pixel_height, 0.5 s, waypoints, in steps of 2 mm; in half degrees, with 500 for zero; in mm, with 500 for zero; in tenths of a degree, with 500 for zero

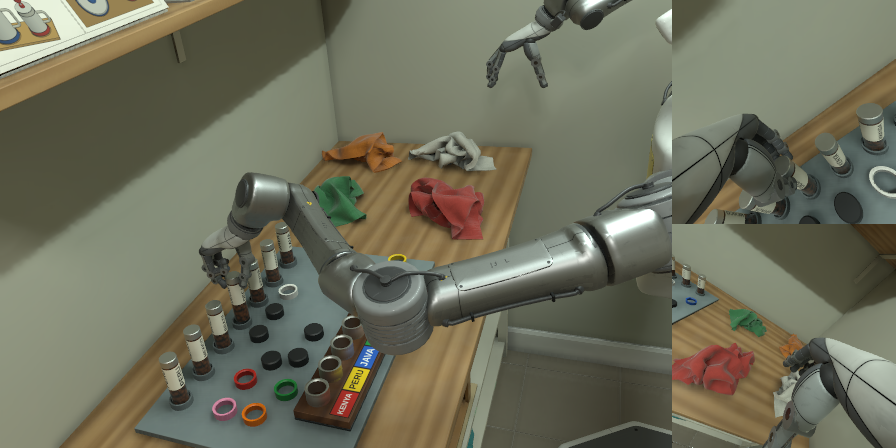R 378 501 1492, 0 100 0, -87 0 49, 104, tips 9 -10 133, 25 112 135, 7 113 135, -11 113 131. L -284 683 1036, 0 100 0, 93 0 -37, 22, tips 16 -32 134, 26 -71 135, 7 -70 135, -10 -44 67. Base. Camera 1602, -6 49 87, 99 12 0

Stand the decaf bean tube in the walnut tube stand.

R516081551500500500500 L279249482500500500485t501481494i499510497m499511496r500499495 B500500500
